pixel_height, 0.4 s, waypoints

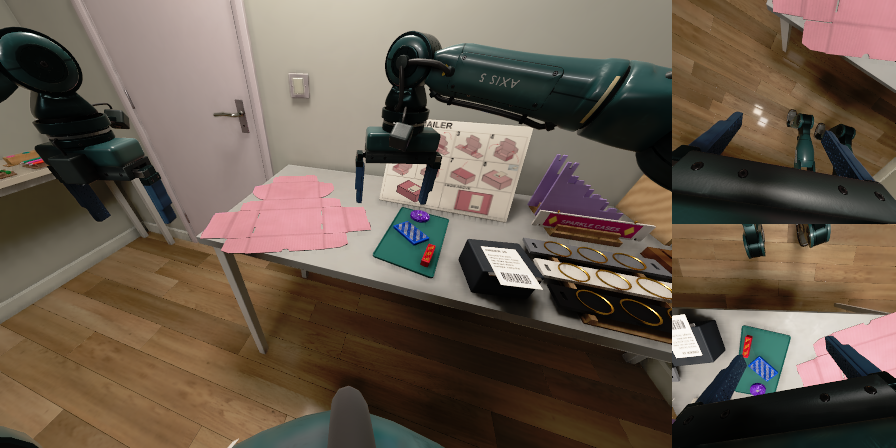R 105 213 376, 0 100 0, -100 0 5, 110. L -345 213 317, 0 100 0, 100 0 -5, 110. Base. Head 3 37. Camera 437, 0 60 80, 100 0 0

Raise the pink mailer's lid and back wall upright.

R390195223 L132213223 B559567479
